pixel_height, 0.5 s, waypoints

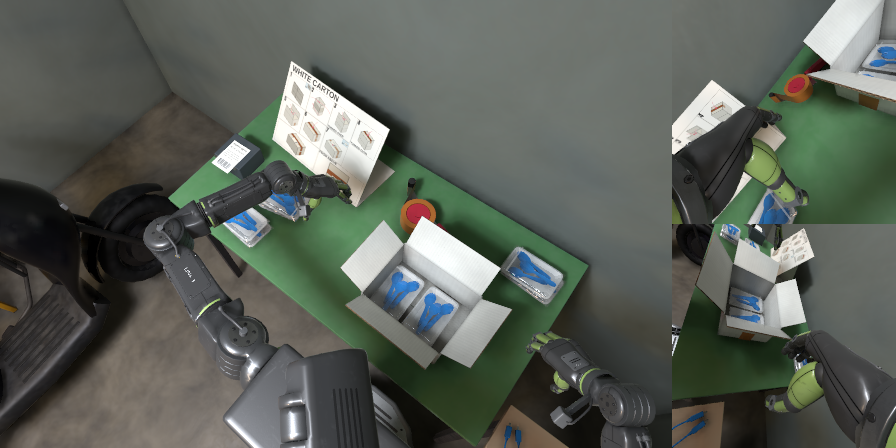R 378 1043 175, 0 100 1, -36 -1 93, 71, tips 15 4 124, 21 89 126, 4 90 125, -13 91 122, -28 92 108. L -100 1115 626, 0 100 -7, -90 -3 -43, 96, tips 16 20 118, 21 -113 121, 4 -114 121, -13 -115 117, -28 -112 97. Base. Camera 1311, -6 89 46, 100 7 0

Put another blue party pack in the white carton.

R542366269500500500501t500500500i500500500m500500500r500500500l500501499 L282182133514441518500t500500500i500496497m500500500r500501500l500500500 B500500500
